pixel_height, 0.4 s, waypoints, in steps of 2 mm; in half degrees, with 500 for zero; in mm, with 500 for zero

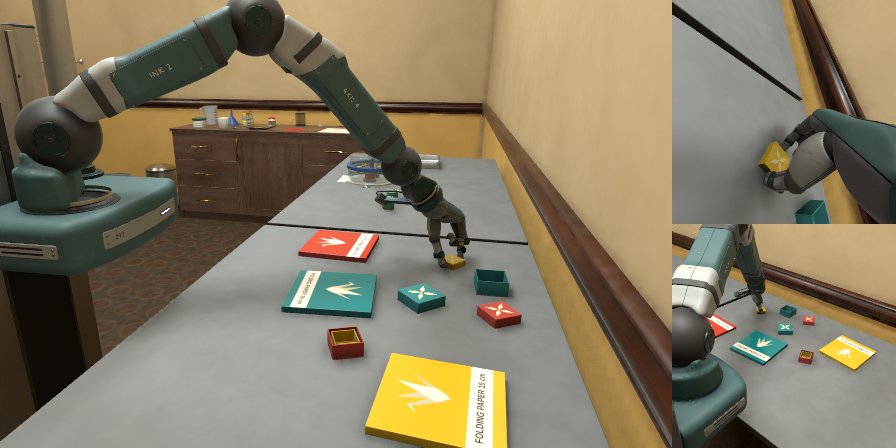R 241 378 923, 17 97 -20, 82 -2 58, 23, tips 15 19 125, 15 71 125, 6 43 72. Camera 1175, 0 31 95, 100 0 0

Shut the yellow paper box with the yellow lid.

R450256399482474484497t500502500i500499501m500500500
